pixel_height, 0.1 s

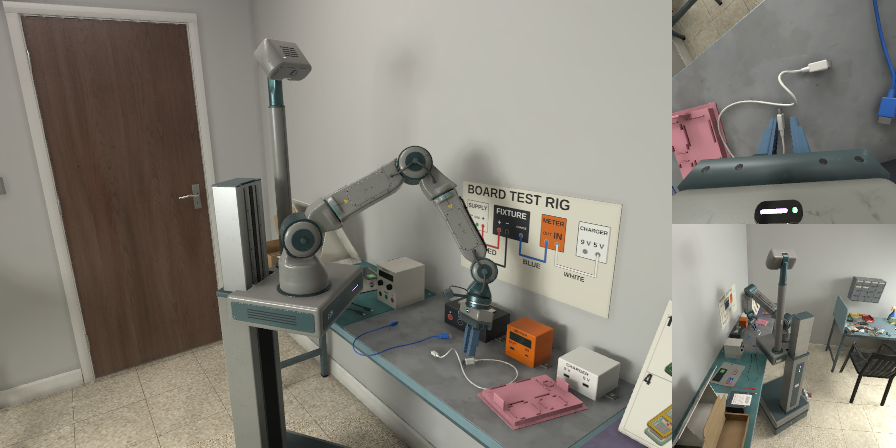R 339 664 1094, -22 95 -24, -15 21 97, 17. Base. Camera 701, -1 26 97, 100 4 0

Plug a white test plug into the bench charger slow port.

R467348034486499498500
